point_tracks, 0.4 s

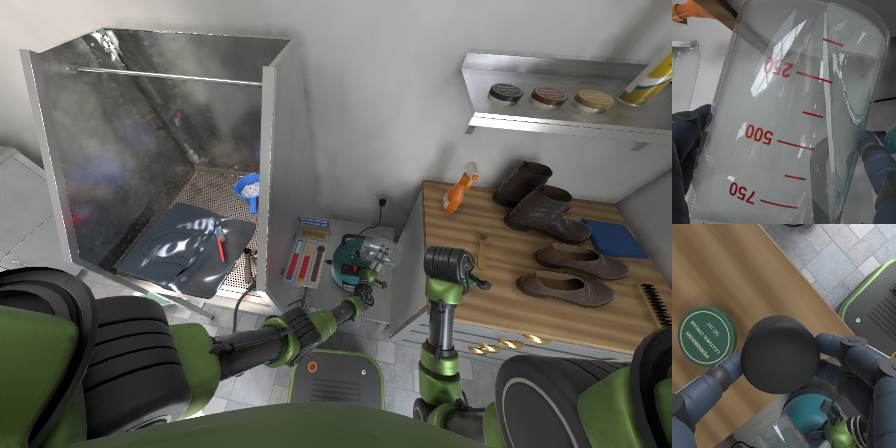R 353 190 677, 26 66 71, -72 62 -31, 52, tips 0 -38 145, 12 31 146, -12 30 146. L 188 127 970, 47 -82 34, -12 32 94, 113, tips 0 67 147, 12 -59 149, -12 -66 148. Base. Head 5 55. Camera 1650, 0 -57 -82
0: (456.5, 264.9, 0.593)
1: (458.3, 277.5, 0.688)
2: (444.9, 294.2, 0.666)
3: (0.000, -0.038, 0.145)
4: (0.012, 0.031, 0.146)
5: (-0.012, 0.030, 0.146)
10: (366.7, 277.1, 0.930)
11: (374.1, 255.1, 1.032)
12: (383.4, 249.0, 0.908)
13: (0.000, 0.067, 0.147)
14: (0.012, -0.059, 0.149)
15: (-0.012, -0.066, 0.148)
base: (0.000, 0.000, 0.000)
head: (0.086, 0.960)

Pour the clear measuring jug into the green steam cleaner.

0: (456.5, 265.0, 0.592)
1: (457.0, 279.3, 0.686)
2: (446.4, 292.4, 0.668)
3: (0.000, -0.011, 0.139)
4: (0.012, 0.007, 0.139)
5: (-0.012, 0.008, 0.139)
10: (366.8, 277.0, 0.929)
11: (374.6, 254.7, 1.025)
12: (382.8, 249.3, 0.914)
13: (0.000, 0.043, 0.152)
14: (0.012, -0.030, 0.150)
15: (-0.012, -0.056, 0.151)
head: (0.084, 0.960)
